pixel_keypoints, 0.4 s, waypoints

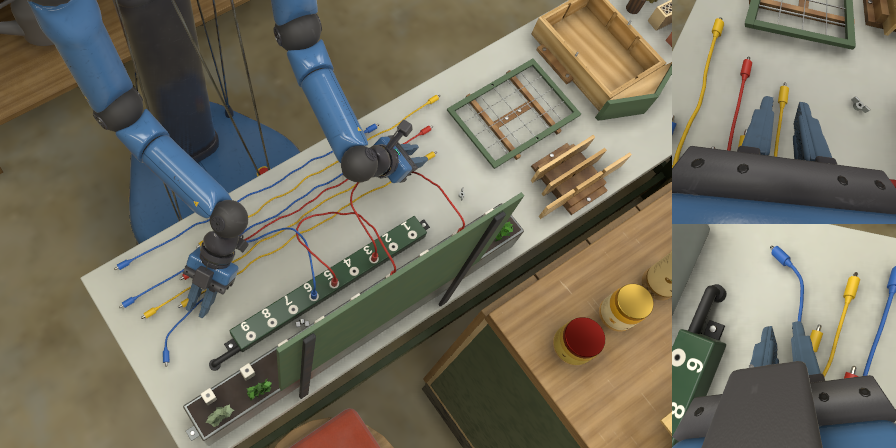R -287 173 1624, -35 82 45, -88 -45 13, 20. L 181 -153 1759, 60 -14 79, 55 78 -28, 26. Base. Camera 1620, 6 -37 -93

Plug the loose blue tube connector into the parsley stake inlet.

R382542451384615461364606460 B500500500
